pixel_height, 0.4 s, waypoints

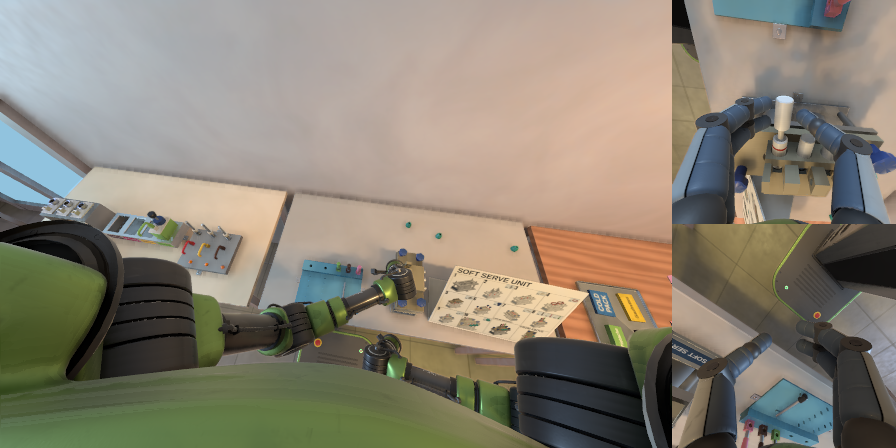R 167 947 25, 0 100 0, -82 0 -58, 26, tips 0 -22 145, 12 21 147, -12 21 146. L 210 894 258, 1 100 0, 15 0 99, 26, tips 0 22 145, 12 -21 146, -12 -21 146. Base. Camera 1022, 0 86 51, 100 0 0

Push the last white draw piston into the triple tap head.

R380348075500500500500t500500500i500500500m500501500 L385280129500500500503t500501500i500498500m500498500 B500500500
